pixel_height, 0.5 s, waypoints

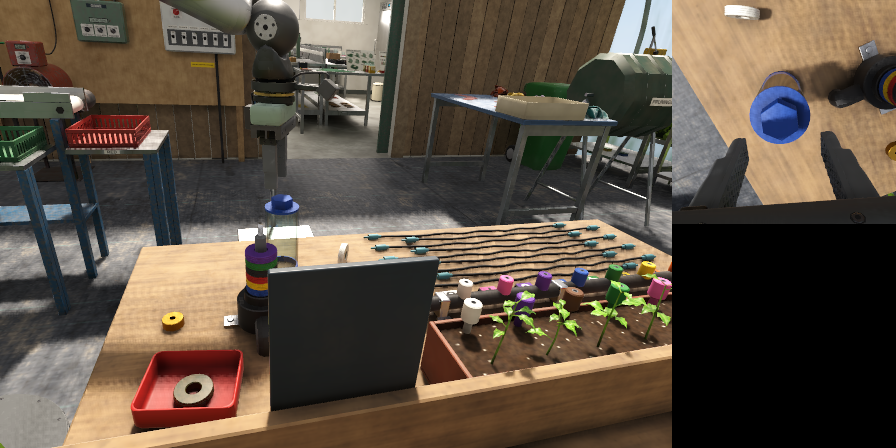R -90 211 637, 2 100 -1, -10 0 -99, 56. Camera 397, 2 42 91, 100 -6 0

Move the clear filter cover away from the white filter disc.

R280195147500497502500
